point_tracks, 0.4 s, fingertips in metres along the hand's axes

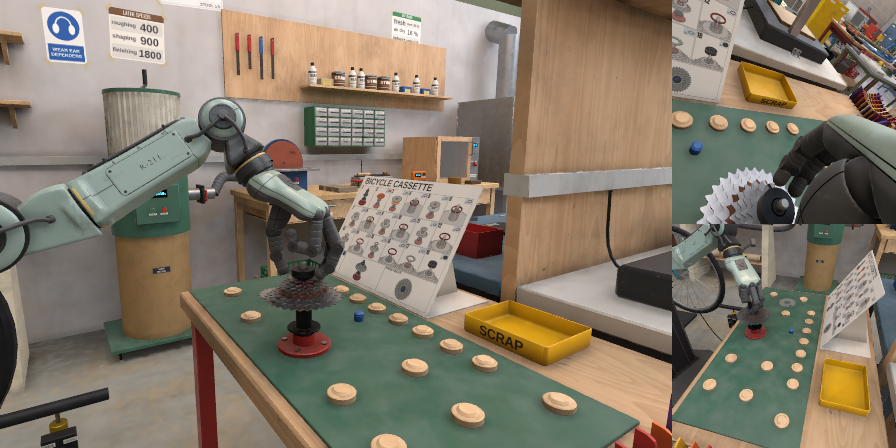R -57 71 719, 0 98 18, 99 3 -17, 48, tips 20 23 148, 30 90 150, 8 90 150, -13 48 79. Base. Camera 340, 0 -98 -18
0: (300.3, 193.8, 0.697)
1: (281.7, 264.2, 0.724)
2: (321.1, 266.2, 0.713)
3 thumb: (0.020, 0.023, 0.148)
4 index: (0.030, 0.090, 0.150)
5 middle: (0.008, 0.090, 0.150)
6 ring: (-0.013, 0.048, 0.079)
base: (0.000, 0.000, 0.000)

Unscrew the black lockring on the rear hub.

0: (300.8, 193.7, 0.701)
1: (289.3, 260.9, 0.746)
2: (314.2, 269.1, 0.697)
